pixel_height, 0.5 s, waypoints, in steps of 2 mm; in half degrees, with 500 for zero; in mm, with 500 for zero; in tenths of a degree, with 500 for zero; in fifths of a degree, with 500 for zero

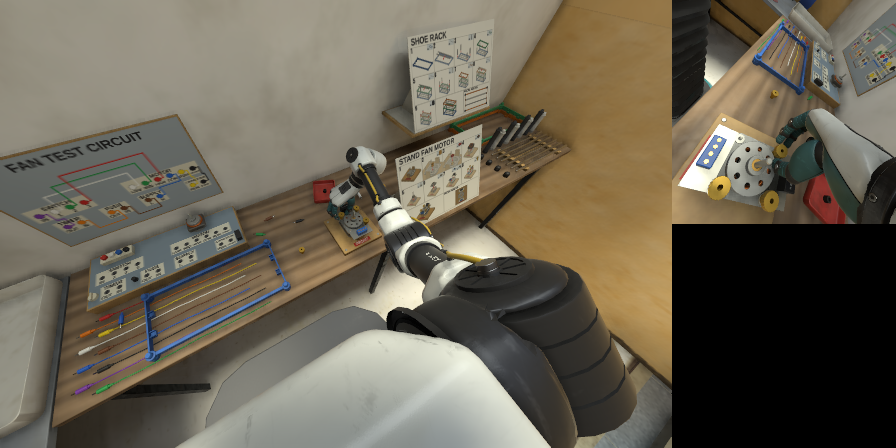R 21 660 508, 0 100 0, -93 0 -37, 23, tips 15 28 124, 24 66 125, 7 67 126, -10 41 64, -21 39 58. Base. Head -29 55. Camera 1553, 0 82 57, 100 0 0

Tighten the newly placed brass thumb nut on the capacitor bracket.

R341213446500503500491t500504500i500495500m500494500r500500503l500500501 B500500500
